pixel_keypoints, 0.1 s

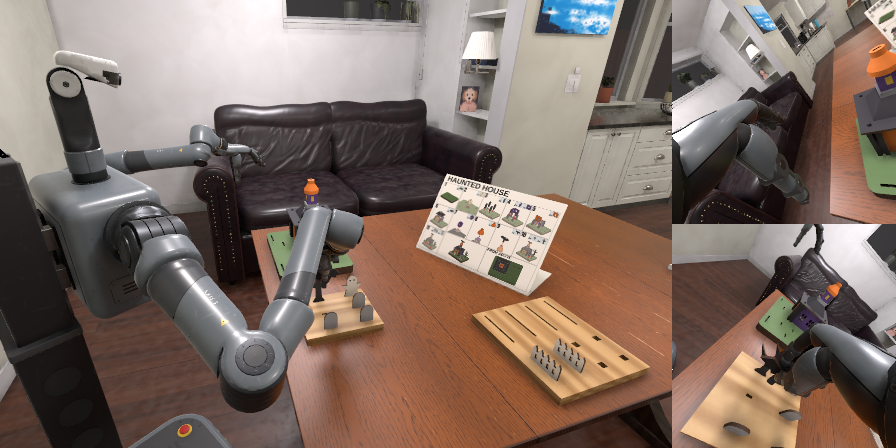R -32 131 969, -3 87 50, -29 -49 83, 0, tips 16 40 123, 24 55 125, 6 54 124, -13 41 58. L -323 -197 1384, 22 75 62, -64 60 -49, 96, tips 17 13 122, 29 -106 123, 6 -107 125, -18 -107 121. Base. Camera 673, 1 -91 -42

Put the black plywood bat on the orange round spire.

R485482499486545500485538500t505532482i498480491m500483490r500500500 L401378500
